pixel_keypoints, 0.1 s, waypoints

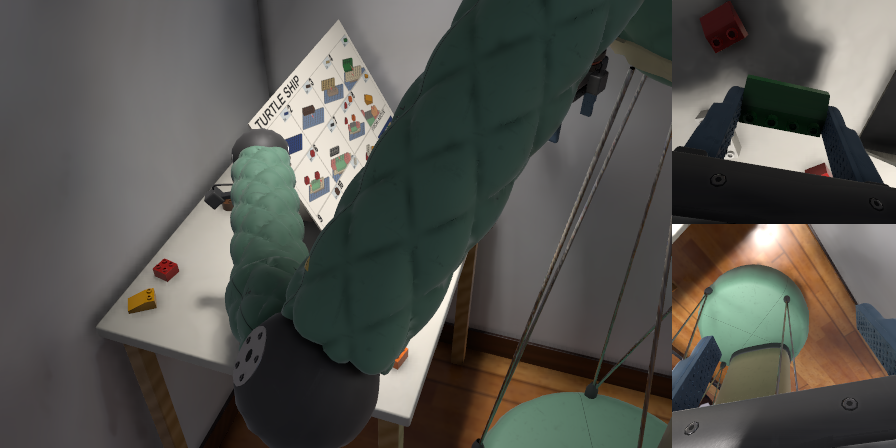R 440 -191 1269, 5 76 64, 70 -48 52, 110. L -99 63 1123, 5 76 64, 34 -62 71, 62. Base. Camera 1548, -5 -76 -65

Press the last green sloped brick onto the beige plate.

R743259499713368500749326500 L477443519489508515475549522 B500500499
